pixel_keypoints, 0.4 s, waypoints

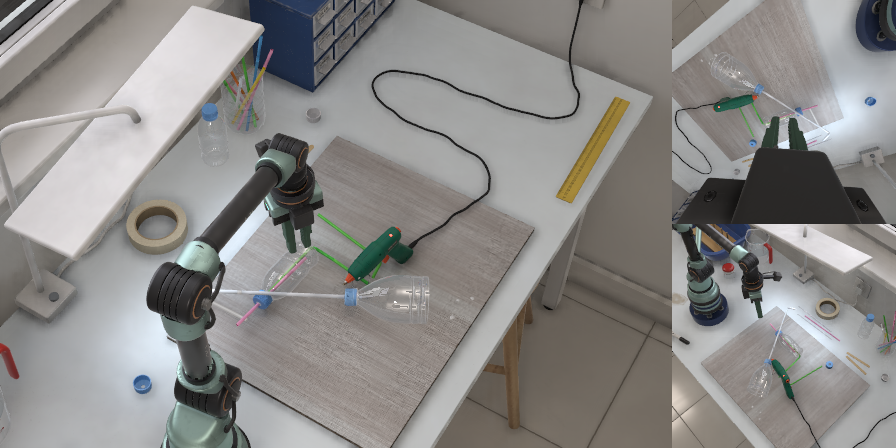R -59 29 1758, 4 55 83, -91 37 -20, 13. Camera 1673, 0 -62 -79

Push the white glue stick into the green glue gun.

R404527557417568558404589555
